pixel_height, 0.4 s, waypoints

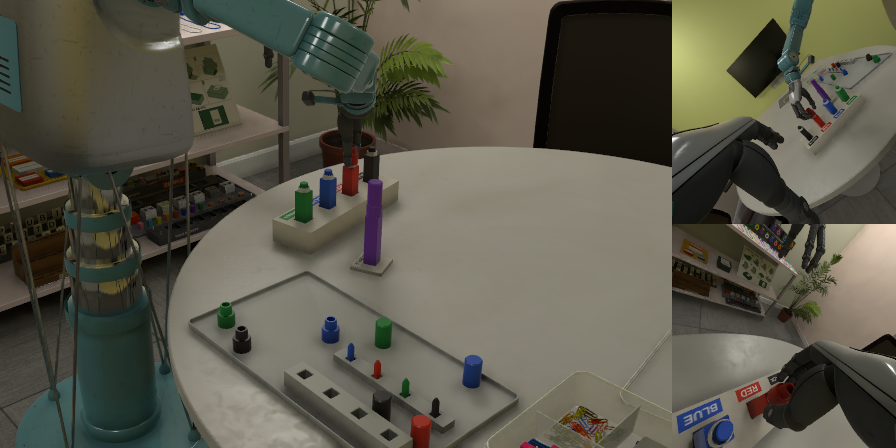R 39 619 1534, -1 100 0, 10 0 99, 36, tips 16 21 124, 21 72 125, 4 72 125. L -97 513 1802, 19 97 -17, -71 26 66, 96, tips 15 12 123, 21 -106 124, 4 -106 125. Base. Camera 747, 1 45 89, 100 -2 0

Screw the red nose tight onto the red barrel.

R349153127500430500501t500500500i500500500m500500500 L285060234 B500500500
